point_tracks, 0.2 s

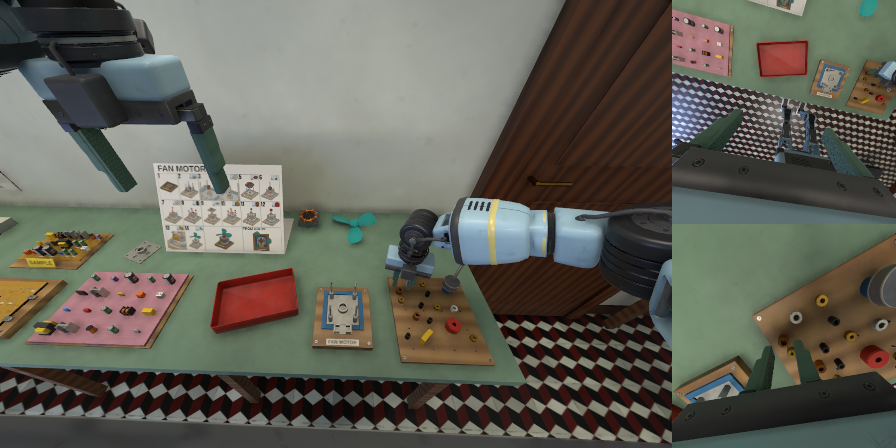R 187 167 632, 1 75 66, 96 19 -22, 28. L -201 -53 273, 0 74 67, 100 2 -2, 110. Base. Head 2 42. Camera 607, 0 -74 -67
0: (410.2, 254.3, 0.552)
1: (392.5, 280.1, 0.638)
2: (410.0, 284.3, 0.627)
10: (101.4, 58.1, 0.193)
11: (222.8, 180.5, 0.272)
12: (118.2, 178.8, 0.275)
base: (0.000, 0.000, 0.000)
head: (0.034, 0.734)

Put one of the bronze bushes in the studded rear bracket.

0: (410.1, 254.5, 0.553)
1: (392.3, 280.1, 0.638)
2: (409.9, 284.4, 0.627)
10: (101.0, 57.7, 0.192)
11: (222.7, 180.4, 0.271)
12: (118.0, 178.8, 0.274)
